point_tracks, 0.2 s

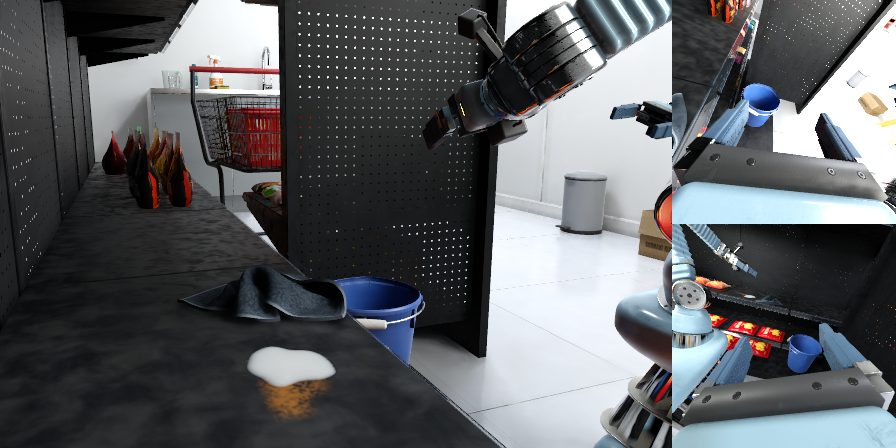R 663 -226 1211, -89 17 -43, -46 -52 73, 94. L 175 -129 731, -12 13 98, 95 -28 16, 94. Camera 618, 0 -98 -19
0: (669.0, 115.9, 1.262)
1: (658.0, 130.9, 1.169)
2: (614.0, 111.2, 1.252)
10: (504.9, 94.1, 0.613)
11: (504.6, 115.7, 0.740)
12: (426.9, 137.5, 0.722)

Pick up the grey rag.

0: (669.0, 115.9, 1.263)
1: (658.0, 131.0, 1.169)
2: (614.0, 111.2, 1.252)
10: (487.3, 95.6, 0.617)
11: (478.5, 125.3, 0.748)
12: (407.0, 149.8, 0.714)
